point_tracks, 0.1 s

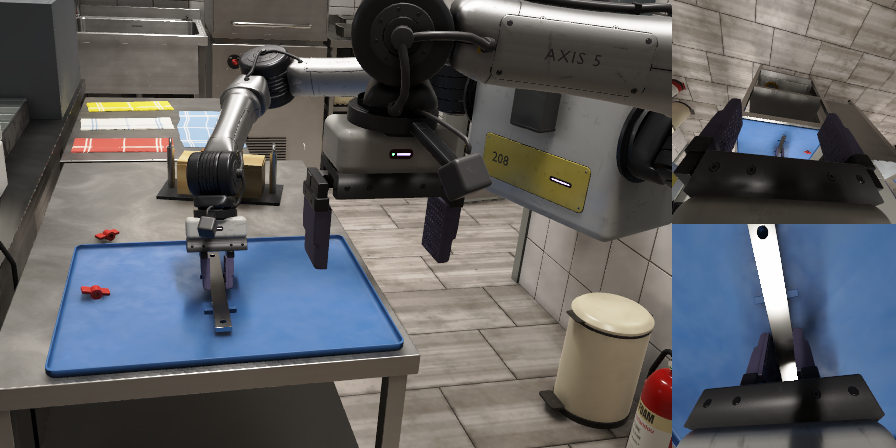R -193 92 1133, 2 100 6, -97 3 -23, 24. L 35 16 578, -8 92 39, -96 3 -27, 94. Base. Camera 1415, 6 -92 -39
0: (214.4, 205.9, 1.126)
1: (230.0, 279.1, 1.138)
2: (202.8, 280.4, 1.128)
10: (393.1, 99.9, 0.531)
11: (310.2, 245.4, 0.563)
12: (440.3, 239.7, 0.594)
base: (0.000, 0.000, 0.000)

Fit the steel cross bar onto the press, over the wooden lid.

0: (214.7, 198.9, 1.124)
1: (222.9, 272.6, 1.134)
2: (210.3, 273.2, 1.129)
10: (393.0, 100.2, 0.531)
11: (310.2, 245.6, 0.563)
12: (440.2, 239.8, 0.594)
